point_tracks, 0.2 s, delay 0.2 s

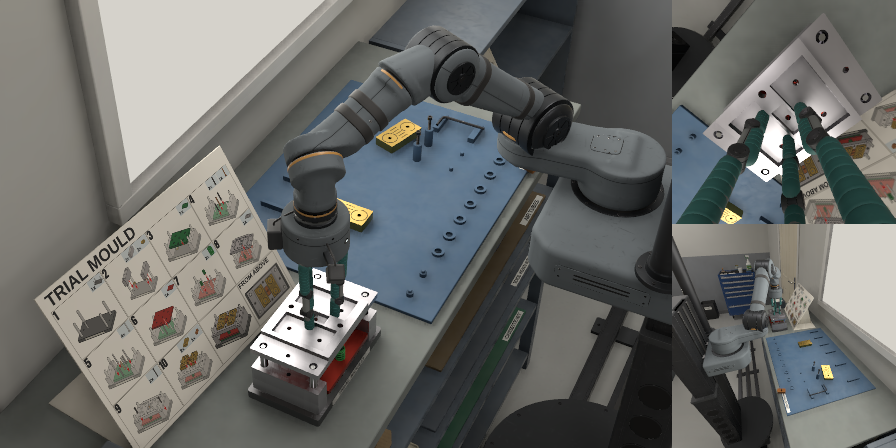R -29 135 1646, 0 75 66, -47 58 -66, 38. Base. Camera 1331, -1 -74 -67
0: (315.4, 253.2, 1.566)
1: (325.5, 297.5, 1.665)
2: (307.7, 320.9, 1.627)
base: (0.000, 0.000, 0.000)

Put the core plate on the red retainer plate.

0: (315.9, 256.7, 1.571)
1: (323.6, 303.5, 1.665)
2: (310.3, 321.2, 1.636)
